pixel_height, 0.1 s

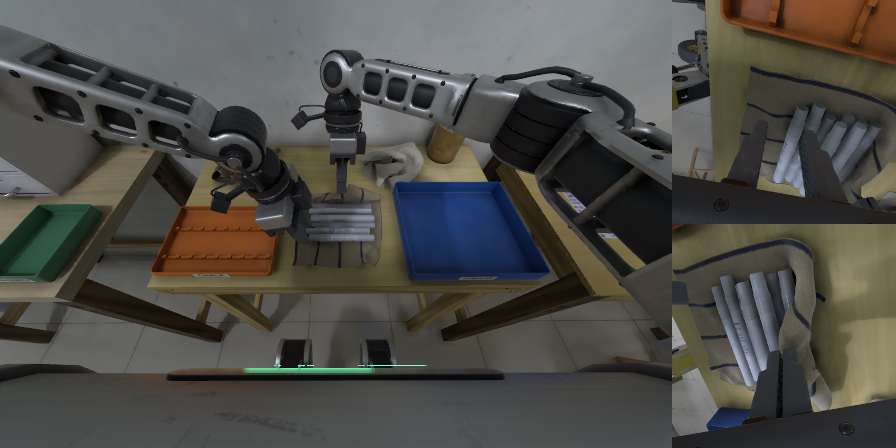R 12 365 345, 0 95 -32, 0 32 95, 2. L -63 371 235, 26 97 -1, 1 1 100, 30. Base. Head 0 56. Camera 441, 0 83 56, 100 0 0

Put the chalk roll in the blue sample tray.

R340184075499500500501 L308233070499502505500 E499499
